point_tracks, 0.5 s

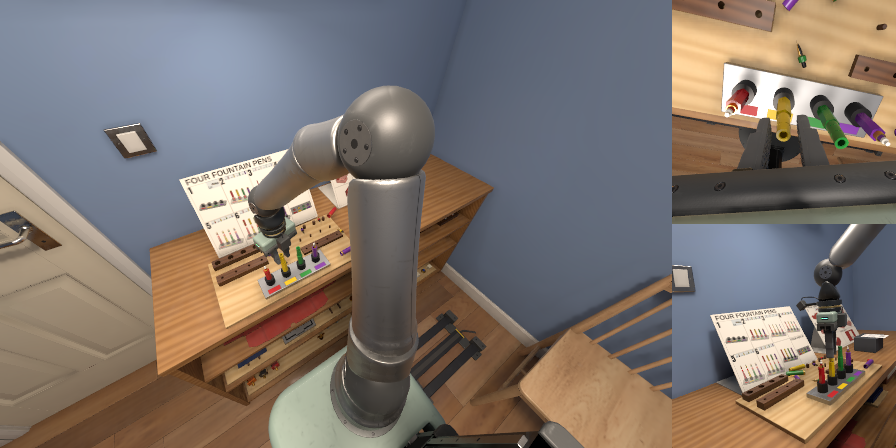R -166 100 688, 0 70 71, 65 -54 53, 25. Base. Camera 689, 0 -70 -71
0: (273.1, 229.1, 0.602)
1: (275.0, 260.3, 0.676)
2: (286.5, 251.1, 0.700)
base: (0.000, 0.000, 0.000)

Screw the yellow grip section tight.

0: (273.1, 229.0, 0.603)
1: (276.7, 258.8, 0.680)
2: (284.8, 252.4, 0.697)
